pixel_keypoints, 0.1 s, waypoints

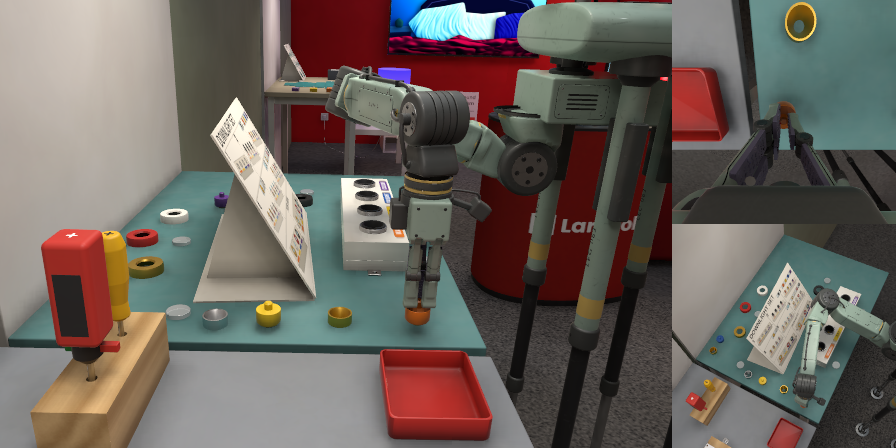R 117 97 776, -2 94 34, 0 -34 94, 9. Base. Camera 413, 3 -94 -34

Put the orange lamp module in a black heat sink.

R573422565569542565567533558 B500500500
